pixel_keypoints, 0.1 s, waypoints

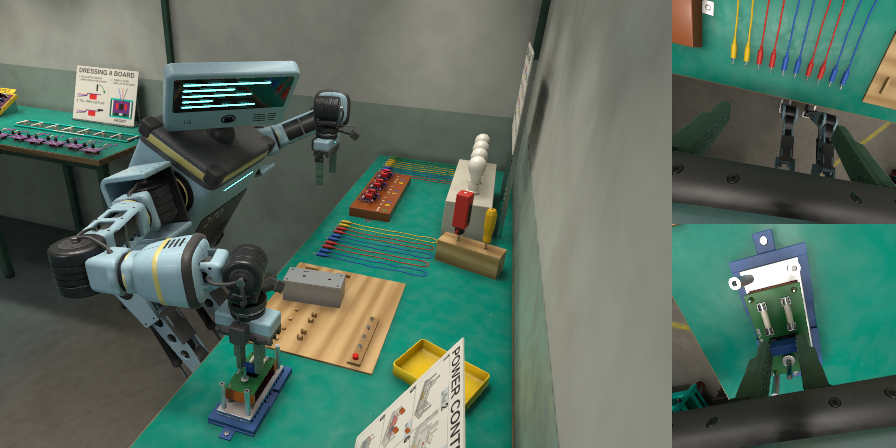R -164 266 932, -4 90 43, 95 17 -27, 27. L -30 -155 1527, -3 90 44, -31 40 -86, 110. Base. Camera 732, 4 -90 -43

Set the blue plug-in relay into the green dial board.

R412633503405705501423713504 L490369500482435499496416500 B500499500
